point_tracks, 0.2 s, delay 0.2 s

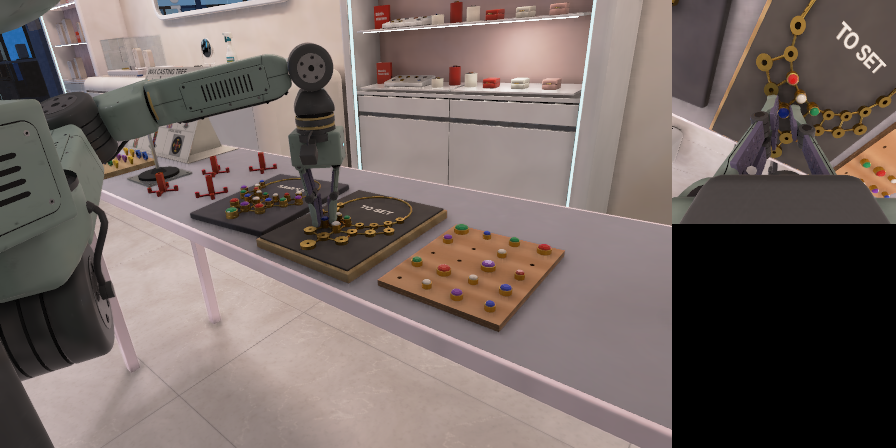R -20 -19 789, 8 91 41, 99 -2 -17, 14. Base. Camera 346, -9 -91 -40
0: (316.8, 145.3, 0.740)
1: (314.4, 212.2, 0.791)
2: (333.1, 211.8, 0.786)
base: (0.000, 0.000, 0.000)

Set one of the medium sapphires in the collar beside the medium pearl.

0: (316.8, 144.7, 0.739)
1: (310.2, 211.8, 0.792)
2: (337.3, 211.2, 0.784)
